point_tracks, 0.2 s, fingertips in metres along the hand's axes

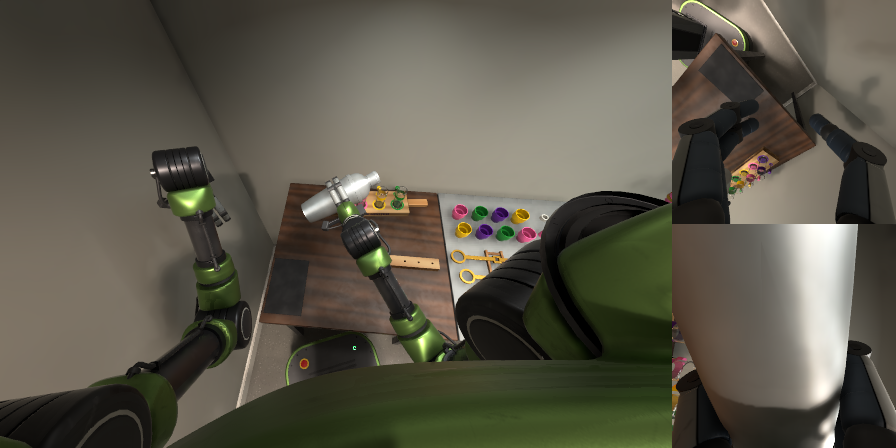R -5 -115 747, -37 -80 48, -28 -39 -88, 35, tips 0 -36 143, 12 16 143, -12 17 143. L -326 -36 670, 0 50 87, -66 -66 37, 56, tips 0 37 146, 12 -35 146, -12 -35 146. Base. Head -15 60. Camera 885, 0 -50 -87
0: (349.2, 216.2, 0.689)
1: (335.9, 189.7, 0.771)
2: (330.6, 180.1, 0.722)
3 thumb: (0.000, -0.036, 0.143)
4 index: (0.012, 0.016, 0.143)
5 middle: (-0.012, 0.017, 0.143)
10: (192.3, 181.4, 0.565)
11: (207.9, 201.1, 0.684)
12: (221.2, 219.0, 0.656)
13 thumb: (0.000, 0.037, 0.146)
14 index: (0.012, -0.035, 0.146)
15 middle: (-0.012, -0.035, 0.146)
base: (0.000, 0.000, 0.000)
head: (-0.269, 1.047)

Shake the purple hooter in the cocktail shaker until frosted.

0: (337.8, 227.8, 0.676)
1: (323.1, 198.7, 0.749)
2: (316.4, 193.7, 0.714)
3 thumb: (0.000, 0.000, 0.132)
4 index: (0.012, -0.009, 0.132)
5 middle: (-0.012, -0.013, 0.129)
10: (192.4, 181.4, 0.565)
11: (207.8, 201.1, 0.684)
12: (221.2, 218.9, 0.656)
13 thumb: (0.000, 0.037, 0.145)
14 index: (0.012, -0.036, 0.146)
15 middle: (-0.012, -0.036, 0.146)
